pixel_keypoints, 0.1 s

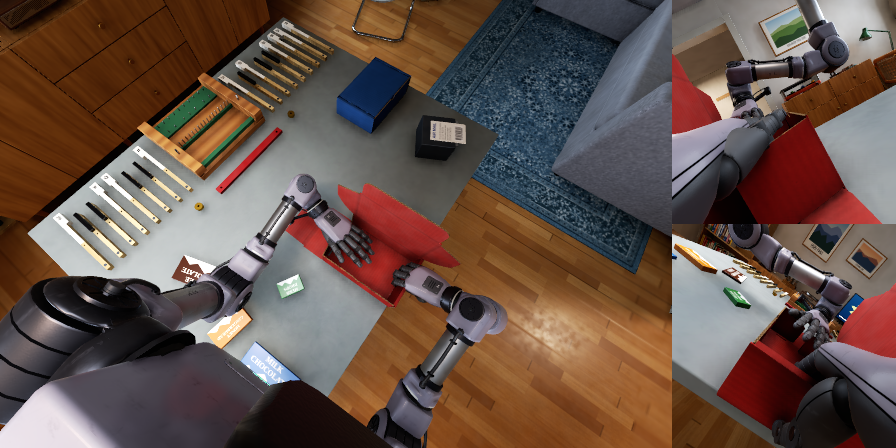R 192 180 720, -20 20 96, -77 -63 -2, 14, tips 12 39 123, 22 68 124, 5 68 124, -13 68 122, -33 71 109. L 15 85 767, 26 71 66, -69 -34 64, 29, tips 56 -104 74, 30 -143 97, 5 -153 102, -20 -145 97, -44 -121 86. Base. Camera 1523, 0 -31 -95

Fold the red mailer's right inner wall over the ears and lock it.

R587585506568595497562588500t504505499i501500500m500500500r500499500l500500500 L493500507497536509511547501t500500500i500500500r500500500l501499500 B500500500
